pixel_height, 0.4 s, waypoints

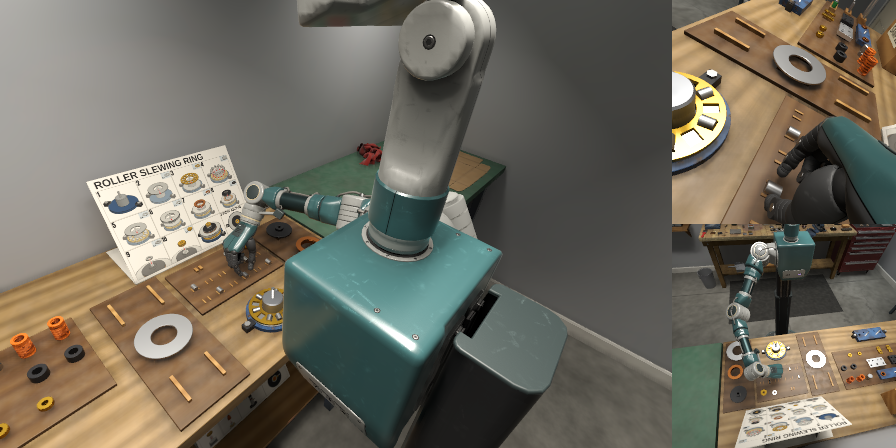R -190 719 762, 16 98 -14, -64 -1 -77, 10, tips 15 29 124, 15 64 125, 7 44 74, -10 40 66, -21 39 59. Base. Camera 757, 6 57 82, 99 -11 0

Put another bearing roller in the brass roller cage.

R244272022501500500493t500506500i501493500m500500500r500500500l501500500 B500500500
